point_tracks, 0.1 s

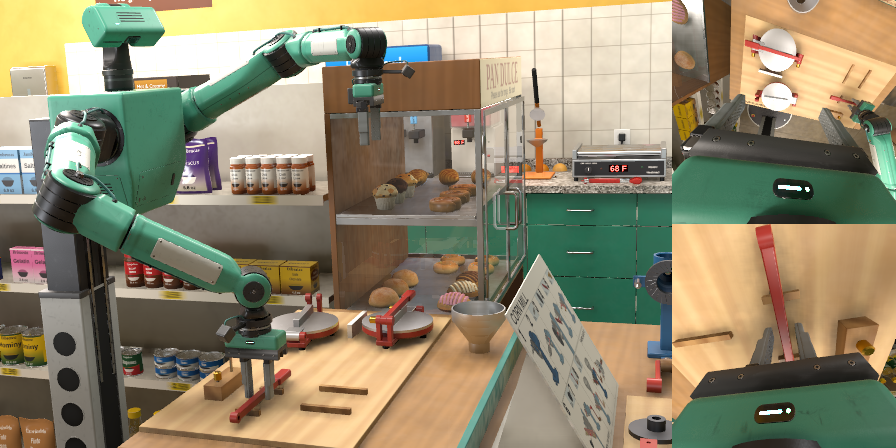R -148 324 1669, 5 98 17, -94 -1 34, 32. L 78 -196 1956, 5 98 18, -25 19 -95, 110. Camera 651, -5 -98 -18
0: (253.9, 330.8, 1.649)
1: (270.5, 391.7, 1.661)
2: (246.1, 389.7, 1.678)
10: (367.2, 82.8, 1.934)
11: (363.1, 139.3, 1.894)
12: (375.5, 133.9, 2.017)

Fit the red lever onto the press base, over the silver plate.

0: (254.4, 331.9, 1.651)
1: (271.1, 392.6, 1.663)
2: (246.7, 390.7, 1.680)
10: (367.2, 82.8, 1.934)
11: (363.2, 139.3, 1.894)
12: (375.6, 133.9, 2.018)
